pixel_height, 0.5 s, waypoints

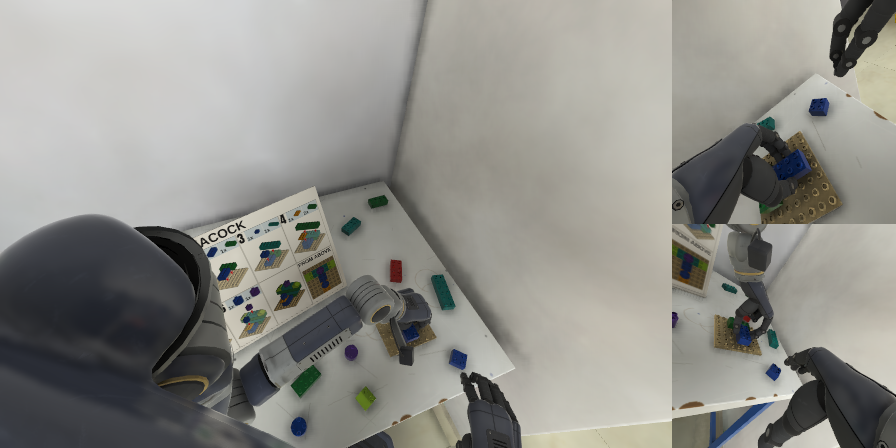R 245 633 63, 10 94 33, 26 -34 90, 96, tips 15 -12 123, 21 106 124, 4 106 125, -13 107 122, -28 104 102. L 174 675 240, 1 100 0, -94 1 -34, 26, tips 15 -27 124, 24 -68 125, 6 -68 125, -10 -42 56, -22 -41 51. Base. Head 33 50. Camera 711, 0 77 64, 100 0 0

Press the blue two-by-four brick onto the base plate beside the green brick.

R464410078500500500500t500500500 L406325030500500500485t503474491i498513496m499513495r500500500l500500500 B500500500
